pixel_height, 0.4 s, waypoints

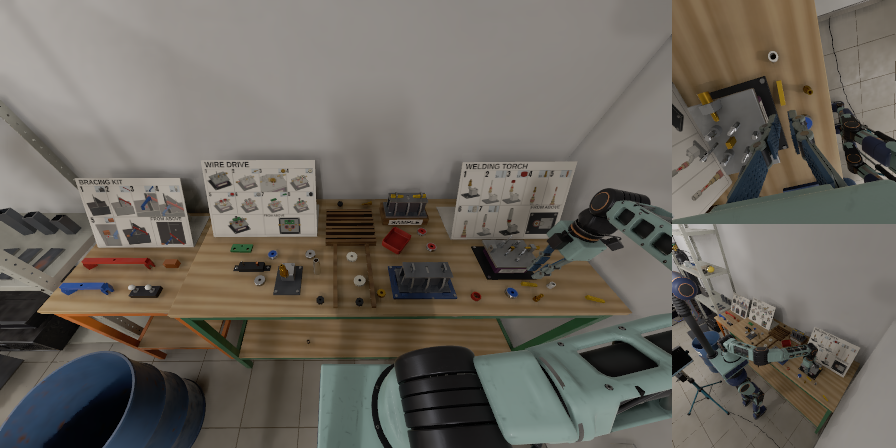R 637 637 384, -1 100 0, -1 0 -100, 16. Base. Camera 732, 0 74 67, 100 0 0

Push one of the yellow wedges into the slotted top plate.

R525280026501499498500 B500500500
